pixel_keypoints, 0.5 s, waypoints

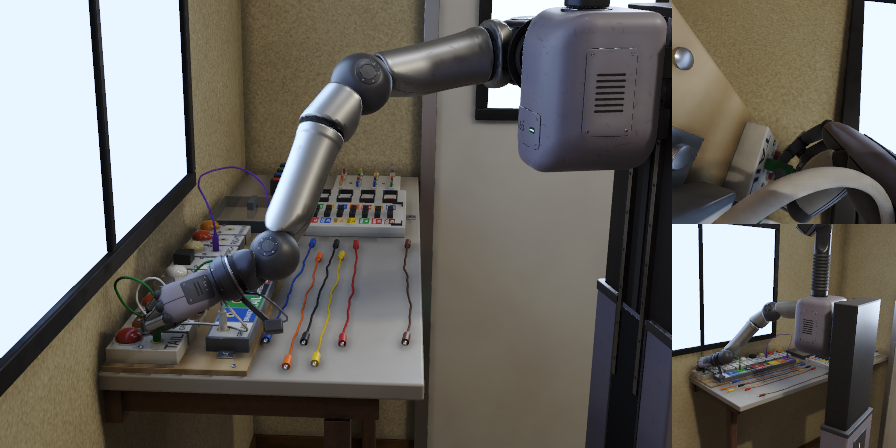R -253 149 1299, -64 51 58, -64 6 -76, 0, tips 13 29 90, 15 47 93, 6 38 52, -8 36 47. Base. Camera 543, 0 -96 -28

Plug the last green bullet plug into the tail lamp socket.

R364598498323657499313660501t506524482i507476479m500500500r500500500 B500501500
